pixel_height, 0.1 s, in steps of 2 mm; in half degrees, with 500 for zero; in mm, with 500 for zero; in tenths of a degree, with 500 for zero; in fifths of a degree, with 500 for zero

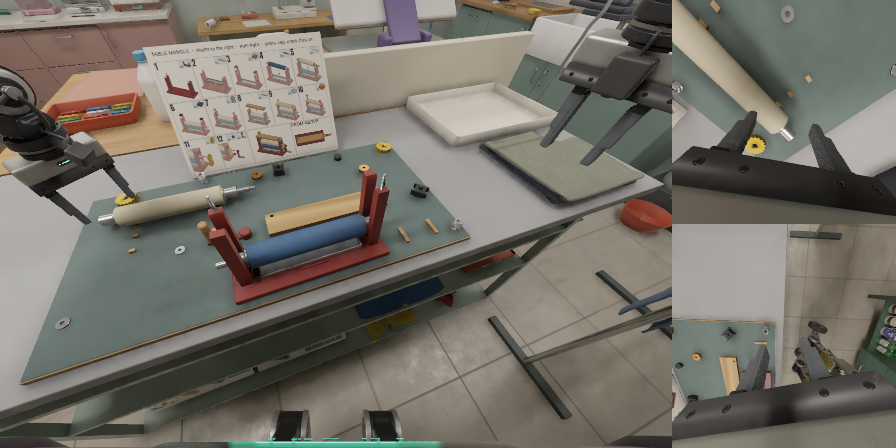R 329 190 302, 0 100 0, 57 0 -82, 43. L -448 337 333, 0 100 0, -56 0 -83, 73. Base. Head 0 50. Camera 1309, 0 77 64, 100 0 0

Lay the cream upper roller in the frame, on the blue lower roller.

R570145559 L108200486500462500500 B500500500
